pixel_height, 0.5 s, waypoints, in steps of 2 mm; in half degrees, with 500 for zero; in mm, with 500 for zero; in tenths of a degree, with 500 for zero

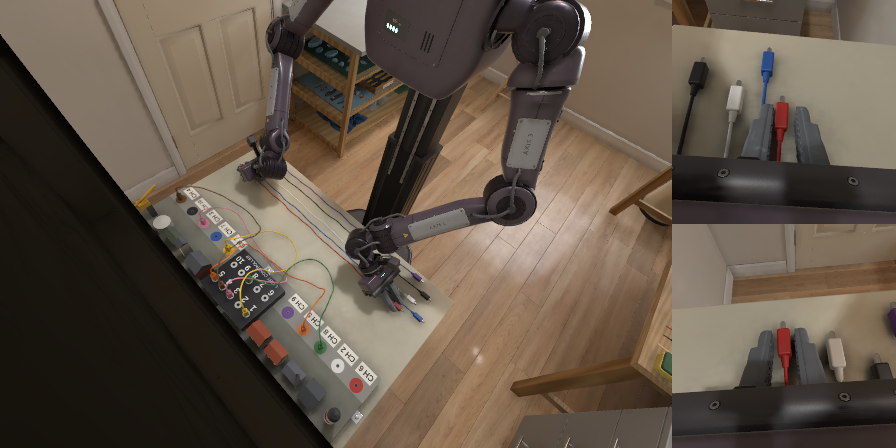R -234 846 766, -57 62 54, 69 0 72, 19. L 252 845 294, 57 61 -55, -69 0 -72, 19. Base. Camera 1661, 8 84 54, 99 -10 0

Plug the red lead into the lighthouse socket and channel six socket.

R244166406500500499481 L394303407501500501481 B500500500
